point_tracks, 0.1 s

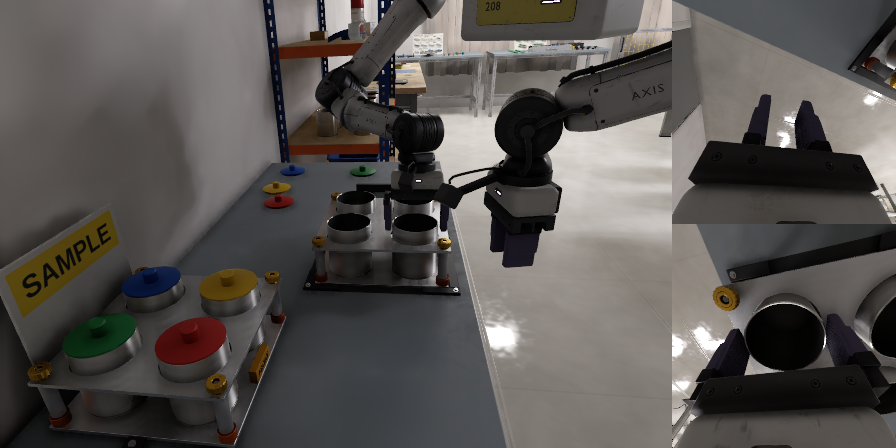R 155 -2 840, 2 97 22, -99 -2 16, 94. L 240 35 587, 5 91 42, -5 -42 91, 32. Base. Camera 471, -5 -90 -42
0: (416.0, 160.3, 0.813)
1: (444.5, 222.6, 0.831)
2: (385.2, 221.6, 0.849)
10: (521.8, 164.4, 0.536)
11: (502.6, 240.3, 0.611)
12: (518.9, 258.4, 0.563)
base: (0.000, 0.000, 0.000)

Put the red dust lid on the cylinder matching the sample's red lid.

0: (415.3, 141.4, 0.799)
1: (433.4, 205.1, 0.821)
2: (394.3, 204.6, 0.833)
10: (521.7, 164.3, 0.536)
11: (502.5, 240.1, 0.611)
12: (518.8, 258.3, 0.563)
